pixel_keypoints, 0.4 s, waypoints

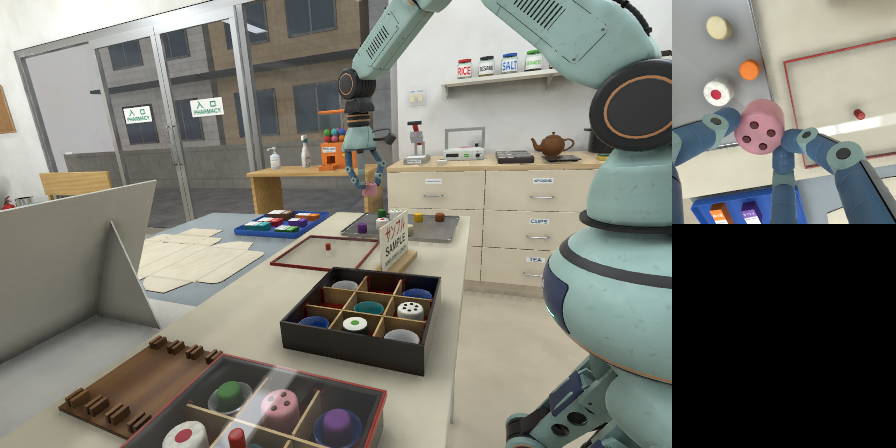R 71 -110 934, 8 96 28, -90 18 -39, 23, tips 0 -47 147, 6 2 147, -5 2 147. Base. Camera 320, -7 -96 -27

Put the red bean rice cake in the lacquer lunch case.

R522375326531454329520456333t500508499i488494493m512493492 B500500500
